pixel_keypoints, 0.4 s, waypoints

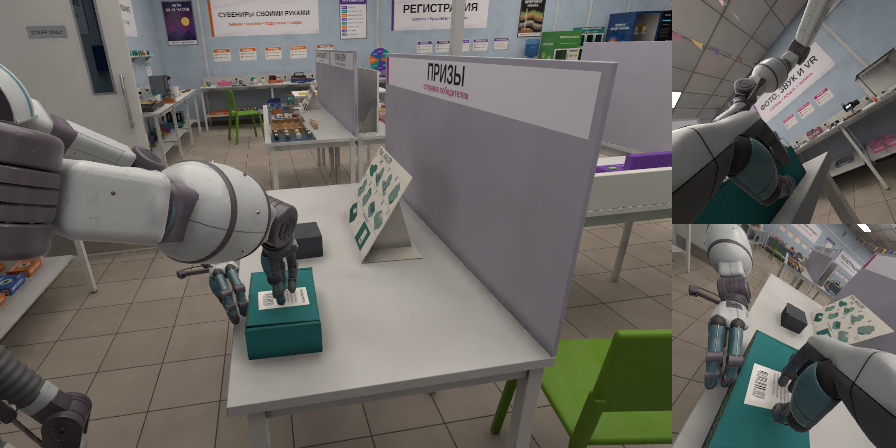R -120 150 951, 5 92 39, 10 -39 91, 28, tips 21 34 153, 30 82 154, 6 82 154. L -237 209 987, 41 82 -39, -28 52 80, 18, tips 22 -38 153, 29 -77 155, 5 -77 155. Base. Camera 1400, -3 -92 -39

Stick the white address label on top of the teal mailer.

R441526499444606500449589500t500501500i500500500m500500500 L384566500398635498400628503t500501500i500501499m501500500 B500500500
